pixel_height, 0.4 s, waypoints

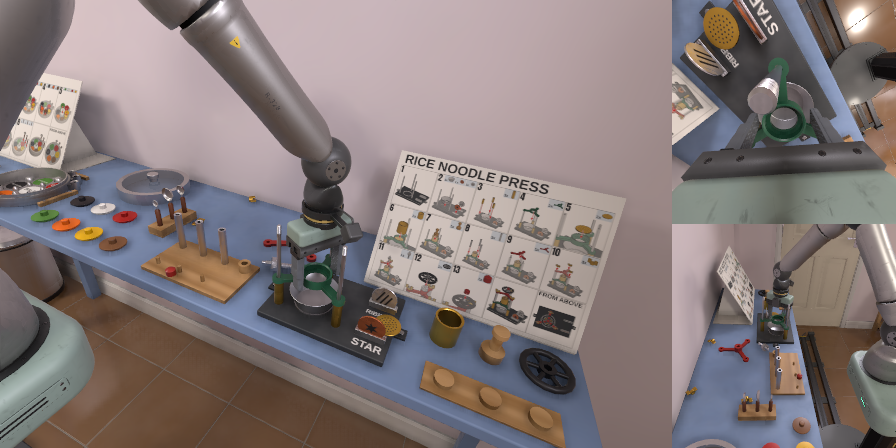R 2 407 489, 0 100 0, -80 0 -60, 73. Base. Camera 490, 5 51 86, 100 -9 0

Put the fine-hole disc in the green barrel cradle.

R317270093501501500503
